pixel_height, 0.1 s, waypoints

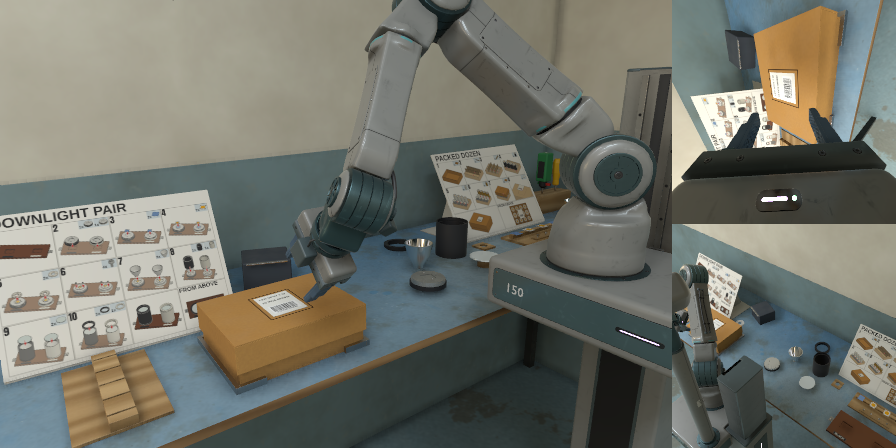R -63 284 717, -41 67 62, 37 74 -56, 70. Base. Camera 469, -1 27 96, 100 3 0

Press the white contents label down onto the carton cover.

R313264212500500499500 B500500500
